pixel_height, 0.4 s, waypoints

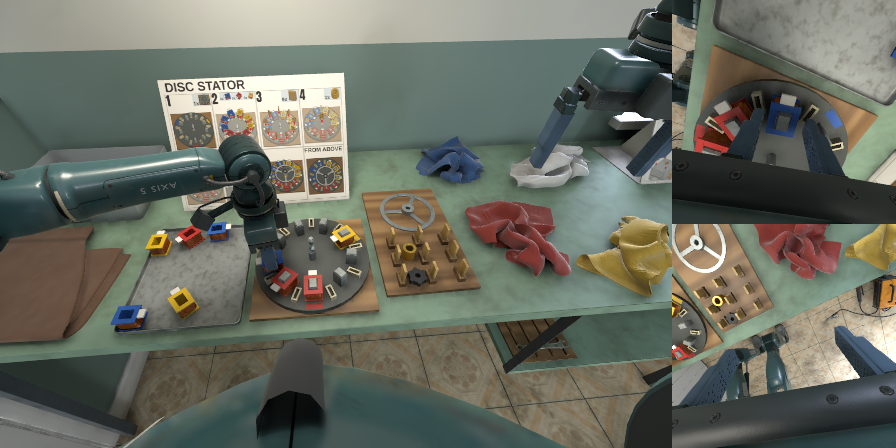R 325 212 317, 0 100 0, 99 0 -14, 110. L -128 443 348, 1 100 1, -25 -1 97, 45. Base. Camera 510, 0 72 69, 100 0 0

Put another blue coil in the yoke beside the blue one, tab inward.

R588160298 L240231081500504500500 B500500500
